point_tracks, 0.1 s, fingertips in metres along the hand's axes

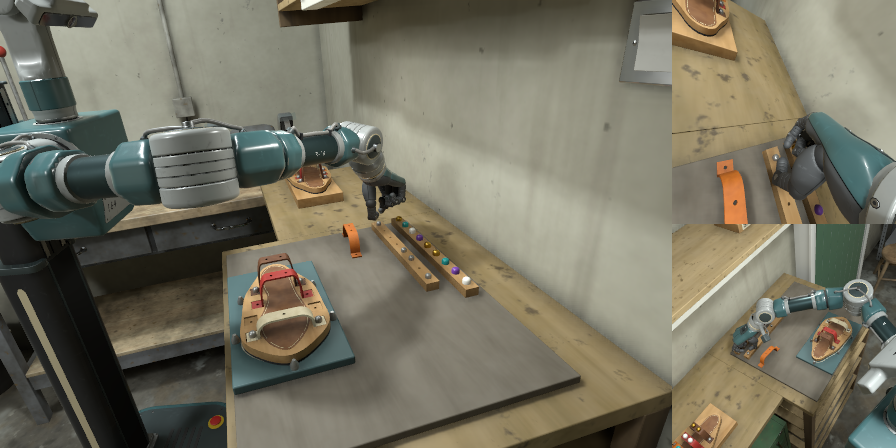R 98 -15 905, 10 91 41, 49 -40 77, 7, tips 17 31 106, 18 62 107, 6 43 74, -10 40 66, -21 39 60. Base. Camera 415, -8 -91 -41
0: (375.7, 164.3, 0.856)
1: (376.6, 218.7, 0.895)
2: (381.4, 214.0, 0.915)
3 thumb: (0.017, 0.031, 0.106)
4 index: (0.018, 0.062, 0.107)
5 middle: (0.006, 0.043, 0.074)
6 ring: (-0.010, 0.040, 0.066)
7 little: (-0.021, 0.039, 0.060)
base: (0.000, 0.000, 0.000)

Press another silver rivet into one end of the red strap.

0: (375.8, 164.2, 0.856)
1: (376.5, 218.5, 0.895)
2: (381.4, 213.8, 0.916)
3 thumb: (0.017, 0.030, 0.107)
5 middle: (0.007, 0.043, 0.074)
7 little: (-0.020, 0.039, 0.059)
